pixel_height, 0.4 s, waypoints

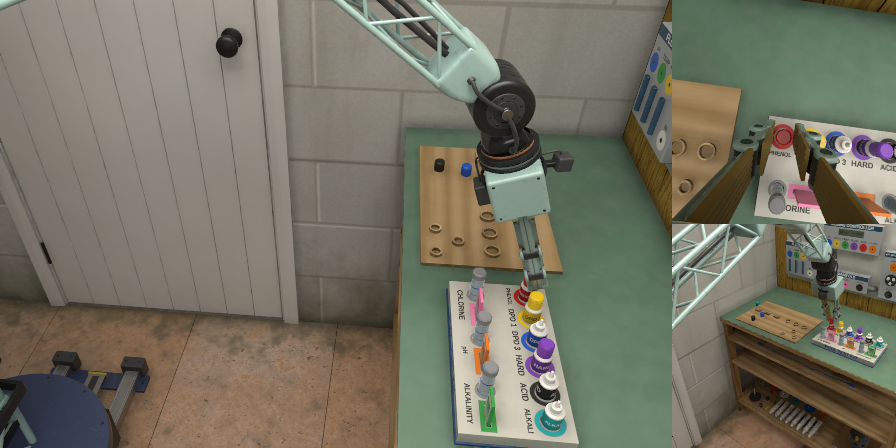R 334 724 747, 33 94 -3, -10 0 -99, 30. Camera 821, 0 64 77, 100 0 0

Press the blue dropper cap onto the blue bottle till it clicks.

R535251128
